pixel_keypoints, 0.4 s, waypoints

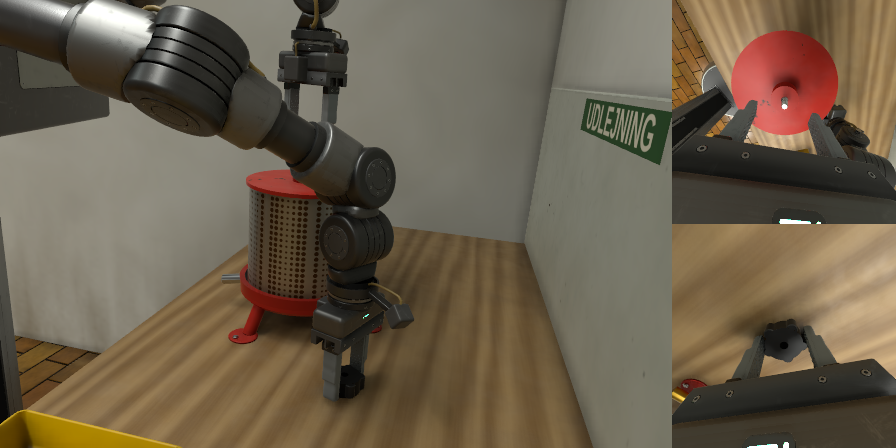R 12 217 728, -7 96 28, -56 20 -81, 54. L -44 -151 845, -7 96 28, 72 24 -65, 72. Base. Camera 426, 7 -96 -28

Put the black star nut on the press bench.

R513613501523710509488753491 L476245501 B500500500
